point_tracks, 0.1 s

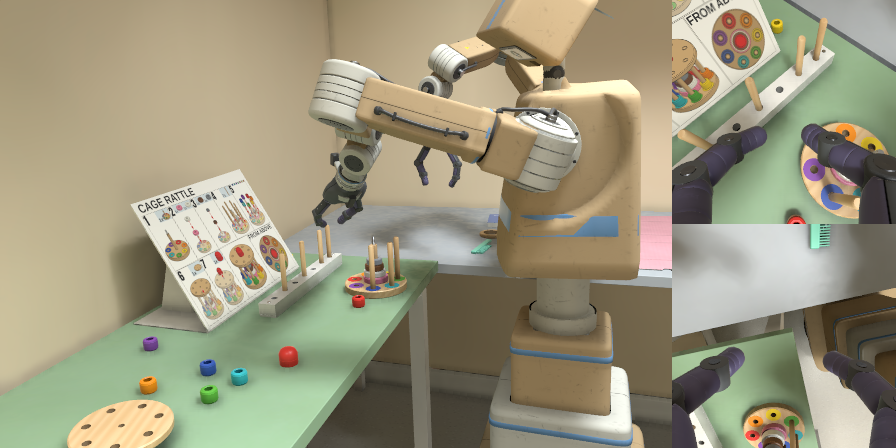R 267 -112 1584, 7 97 24, 79 10 -61, 60, tips 0 -38 146, 0 38 146. L -7 -7 1345, -23 55 81, 91 -17 37, 26, tips 0 21 146, 0 -21 147. Base. Camera 495, -7 -97 -24
0: (436.0, 133.8, 1.555)
1: (424.0, 179.2, 1.608)
2: (451.2, 180.8, 1.560)
3: (0.000, -0.038, 0.146)
4: (0.000, 0.038, 0.146)
10: (344.9, 187.5, 1.248)
11: (341.2, 218.1, 1.354)
12: (322.3, 221.5, 1.337)
13: (0.000, 0.021, 0.146)
14: (0.000, -0.021, 0.147)
base: (0.000, 0.000, 0.000)

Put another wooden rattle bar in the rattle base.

0: (435.9, 133.8, 1.554)
1: (423.9, 179.2, 1.608)
2: (451.3, 180.8, 1.559)
3: (0.000, -0.039, 0.146)
10: (322.4, 192.0, 1.243)
11: (315.2, 223.1, 1.346)
12: (296.8, 227.0, 1.323)
13: (0.000, 0.022, 0.146)
